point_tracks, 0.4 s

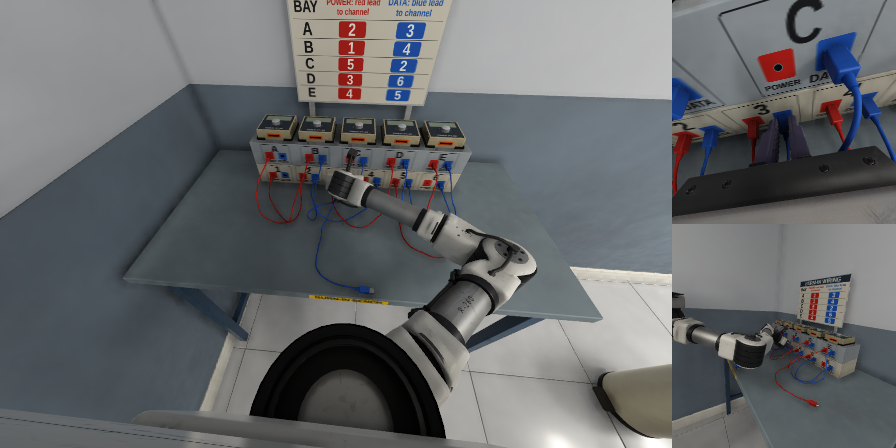R 33 -150 780, 7 -24 97, 100 6 -5, 14. Base. Head 5 50. Camera 544, 0 -64 -77
0: (343.3, 181.8, 0.664)
1: (339.5, 179.6, 0.781)
2: (349.3, 180.1, 0.779)
base: (0.000, 0.000, 0.000)
head: (0.088, 0.871)

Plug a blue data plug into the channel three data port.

0: (343.3, 182.0, 0.663)
1: (337.5, 179.7, 0.781)
2: (351.2, 180.3, 0.778)
